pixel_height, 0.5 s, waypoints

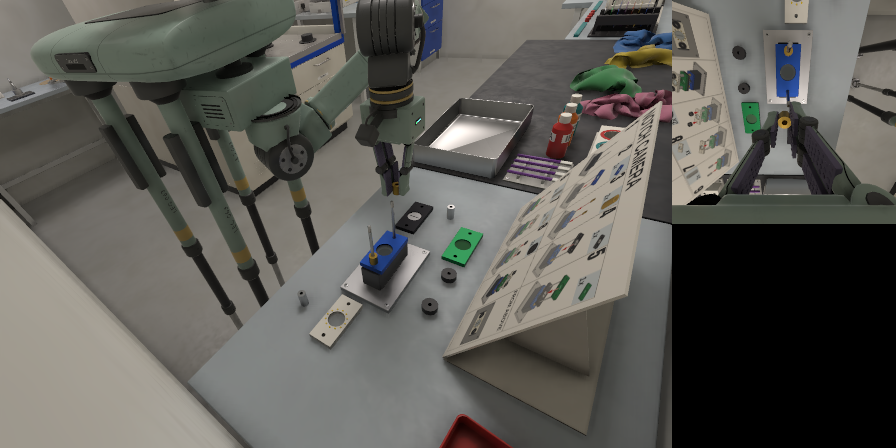R 54 342 498, 1 100 0, -80 1 60, 13. Base. Camera 532, -10 64 76, 99 16 0

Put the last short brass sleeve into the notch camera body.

R390189179500500501496 B500500500
